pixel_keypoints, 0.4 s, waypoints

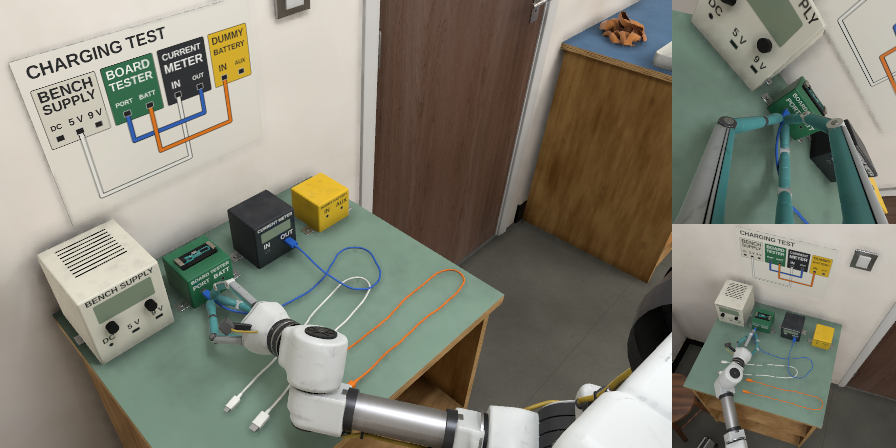R -215 135 1023, -65 -18 74, 58 -74 33, 2, tips 0 -9 199, 5 3 198, -7 5 199. Camera 1593, -1 -77 -64

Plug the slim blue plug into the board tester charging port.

R415639505375615506383604504t500502499i498499499m503497499
